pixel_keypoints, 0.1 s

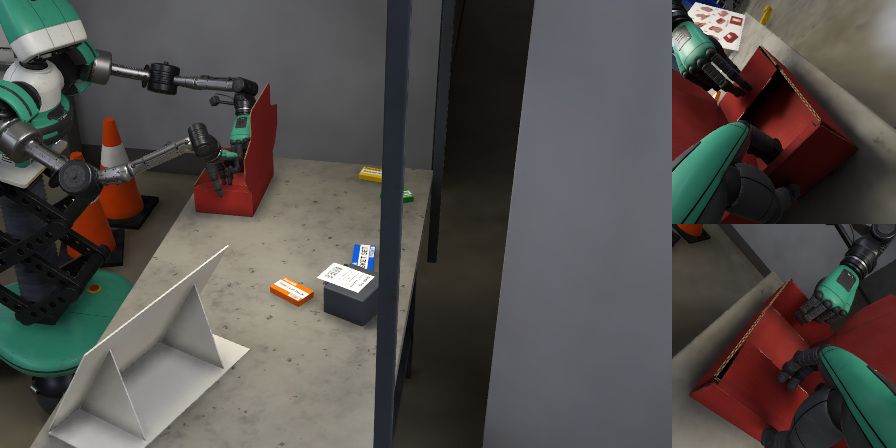R -313 -105 2507, 17 86 48, 17 -51 84, 52, tips 15 14 124, 24 81 125, 6 79 125, -10 40 66, -22 39 60. L -273 -188 2712, 18 87 46, 22 -49 84, 3, tips 17 -35 123, 24 -53 124, 8 -53 123, -11 -43 54, -23 -42 51. Base. Camera 2071, 0 -85 -52

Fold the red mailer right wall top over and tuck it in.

R378390503386456504392439501t500502500i500495500m500495500r500500500l501500500 L400357503410410502409413505t503466483i496514494m496514492r500500502l501500500 B500500500
